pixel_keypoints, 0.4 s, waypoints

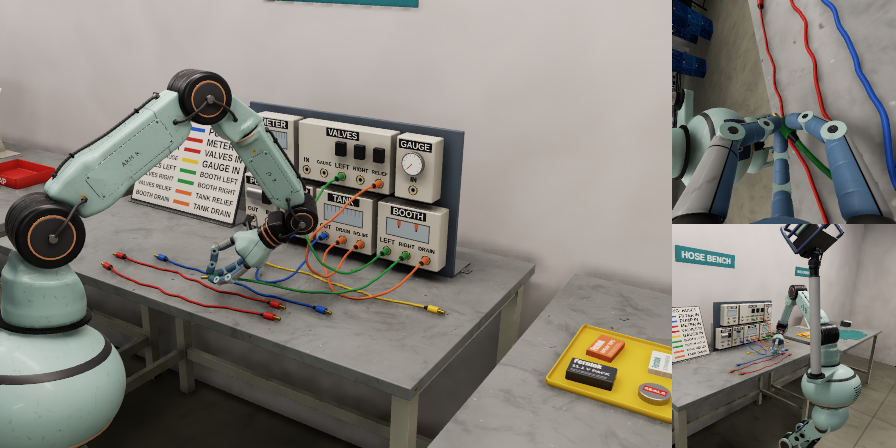R -276 114 1662, -79 55 27, 60 76 23, 10, tips 0 -11 145, 13 3 146, -14 3 146. Base. Camera 748, 1 -94 -35

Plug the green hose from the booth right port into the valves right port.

R425488463394528490399537485t500503499i482496491m518497490 B500500500
